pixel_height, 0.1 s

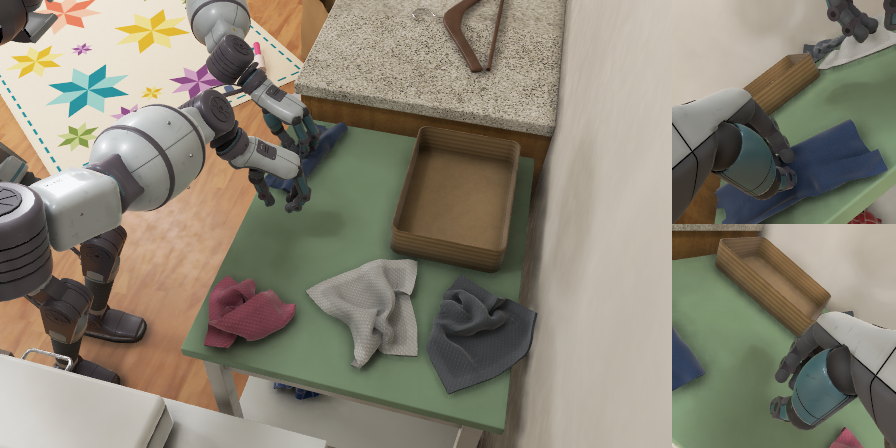R -119 971 900, 0 100 0, 100 0 -6, 21, tips 22 37 153, 30 78 155, 6 79 154. L -91 1040 1120, 27 95 -14, -85 31 44, 8, tips 22 -44 154, 30 -72 154, 6 -72 154. Camera 1079, 0 76 65, 100 1 0

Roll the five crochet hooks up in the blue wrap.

R279198108500500500501t500500500i500500500m500500500 L298149038500500499502t500502499i500498500m500498500
